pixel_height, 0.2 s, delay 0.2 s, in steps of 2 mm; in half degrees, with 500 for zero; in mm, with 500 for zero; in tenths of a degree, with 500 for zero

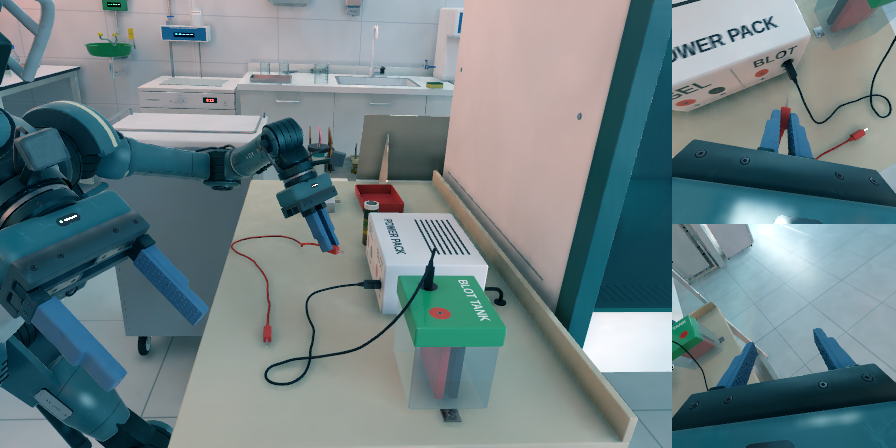R -133 237 323, 73 60 -33, -42 0 -91, 79. L 1 394 834, 43 86 -29, -54 -1 -84, 12. Base. Camera 1344, 1 39 92, 100 -4 0

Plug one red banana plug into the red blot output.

R152335553500500500500 L339248470501466501489 B500500500
